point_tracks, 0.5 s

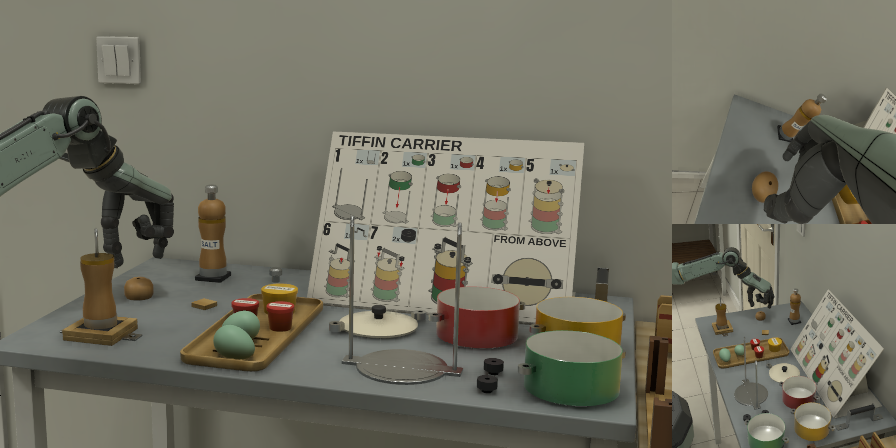R -327 47 1638, -1 97 22, 70 -15 69, 38, tips 20 17 149, 19 95 150, 8 53 90, -13 48 80. Camera 489, 1 -97 -22
0: (134.7, 179.9, 1.612)
1: (122.2, 254.4, 1.618)
2: (151.9, 248.4, 1.659)
3: (0.020, 0.017, 0.149)
4: (0.019, 0.095, 0.150)
5: (0.008, 0.053, 0.090)
6: (-0.013, 0.048, 0.080)

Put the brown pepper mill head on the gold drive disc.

0: (134.5, 186.1, 1.613)
1: (122.4, 260.6, 1.619)
2: (152.1, 254.2, 1.660)
3: (0.019, 0.016, 0.149)
4: (0.019, 0.096, 0.150)
5: (0.008, 0.053, 0.089)
